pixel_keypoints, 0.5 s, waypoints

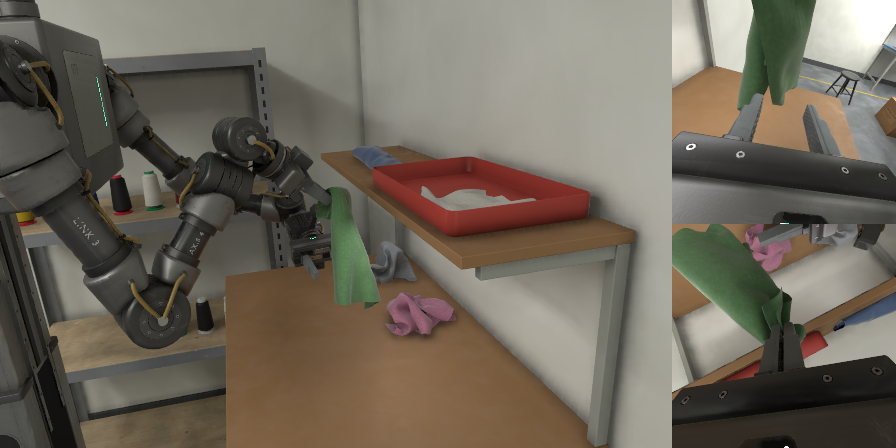R -22 -52 927, 67 44 60, -34 -54 77, 3. L -16 99 1028, 33 42 -84, -94 18 -28, 50. Base. Camera 592, -7 -95 -30

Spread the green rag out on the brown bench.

R441410501489461503486454498 L476528498477572498508562498
